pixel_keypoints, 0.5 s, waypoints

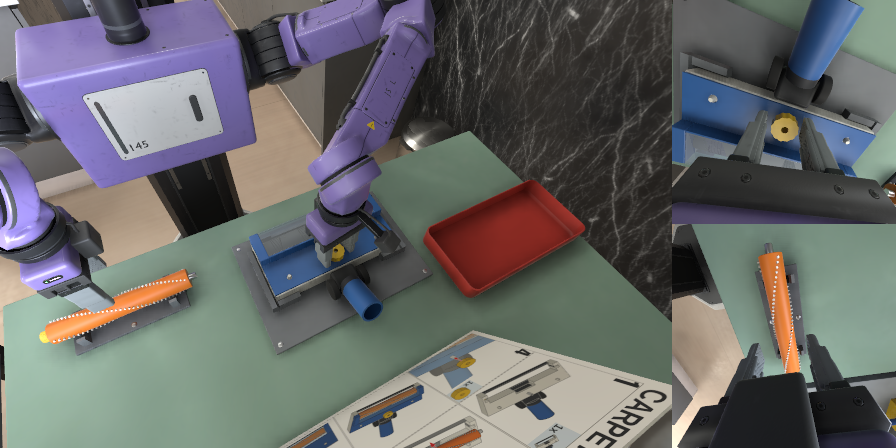R -345 86 502, -5 55 83, 48 74 -47, 56. L 0 47 618, -5 55 83, -79 49 -37, 42. Base. Camera 599, 5 -56 -83

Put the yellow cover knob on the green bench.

R207522502 L502479501494543513503534488 B500500500
